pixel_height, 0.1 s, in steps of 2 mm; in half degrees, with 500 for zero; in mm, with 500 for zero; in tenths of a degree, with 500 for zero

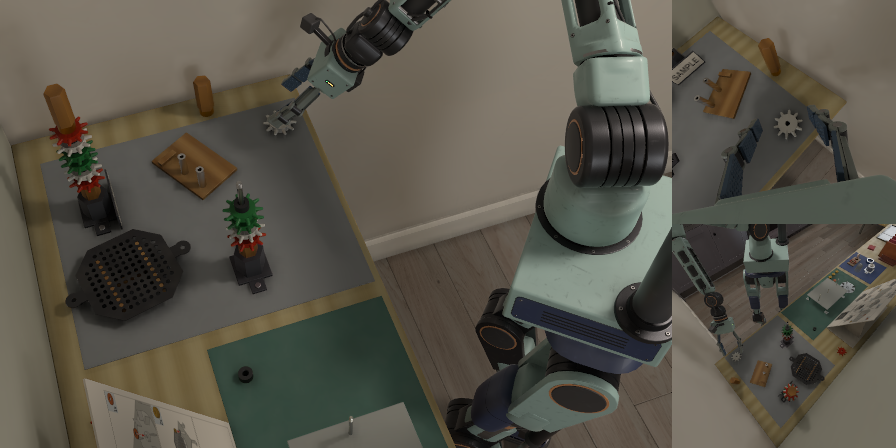R -91 1238 1119, -61 78 15, 25 1 97, 80. Base. Camera 2111, 0 83 56, 100 0 0

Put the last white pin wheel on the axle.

R283105428
